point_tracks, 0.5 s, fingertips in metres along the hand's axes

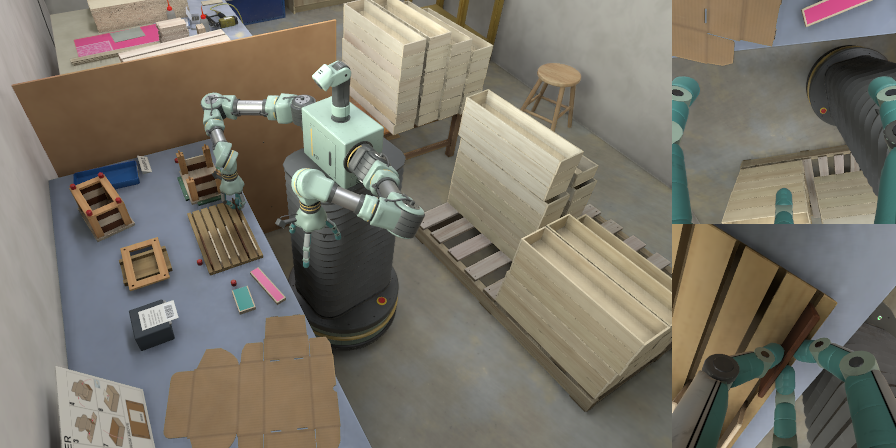R -406 -76 2038, 0 70 71, 91 -30 29, 12, tips 0 -9 147, 14 9 147, -14 9 147. L -71 57 1517, 0 70 72, -76 -47 45, 142, tips 0 82 147, 71 -41 147, -71 -41 147. Base. Camera 1444, 0 -70 -72
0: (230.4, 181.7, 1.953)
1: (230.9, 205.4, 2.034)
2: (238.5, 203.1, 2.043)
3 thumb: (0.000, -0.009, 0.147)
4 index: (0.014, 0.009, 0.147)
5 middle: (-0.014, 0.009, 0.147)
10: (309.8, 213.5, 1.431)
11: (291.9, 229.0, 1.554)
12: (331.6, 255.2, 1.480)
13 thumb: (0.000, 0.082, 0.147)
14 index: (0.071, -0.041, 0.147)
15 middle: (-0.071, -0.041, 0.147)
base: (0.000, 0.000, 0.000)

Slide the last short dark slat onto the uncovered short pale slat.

0: (230.4, 181.7, 1.953)
1: (232.4, 204.9, 2.036)
2: (237.1, 203.5, 2.041)
3 thumb: (0.000, 0.001, 0.141)
4 index: (0.011, 0.001, 0.145)
5 middle: (-0.012, 0.002, 0.145)
10: (309.8, 213.5, 1.431)
11: (291.9, 229.0, 1.554)
12: (331.6, 255.1, 1.480)
